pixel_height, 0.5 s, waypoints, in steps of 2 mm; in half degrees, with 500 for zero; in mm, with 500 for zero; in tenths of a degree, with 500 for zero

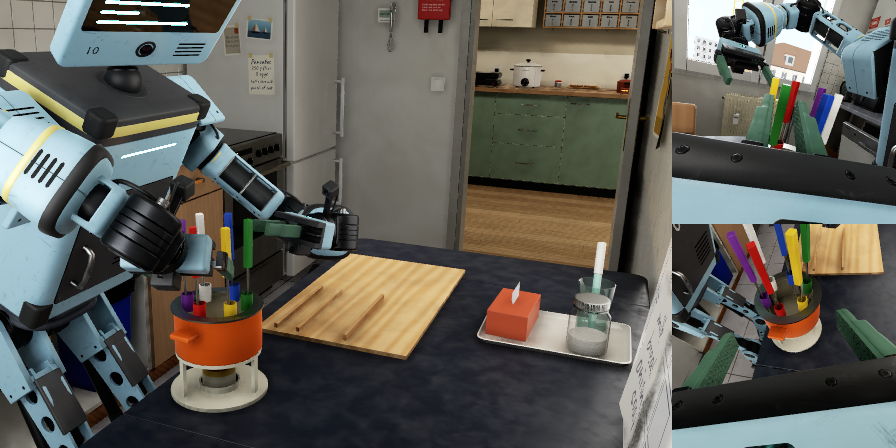R -207 338 954, 6 51 86, 100 0 -6, 110. L -115 331 1158, -64 -24 -73, -75 -1 66, 23. Base. Camera 1369, 1 27 96, 100 -2 0

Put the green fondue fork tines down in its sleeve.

R186269515 L318195536
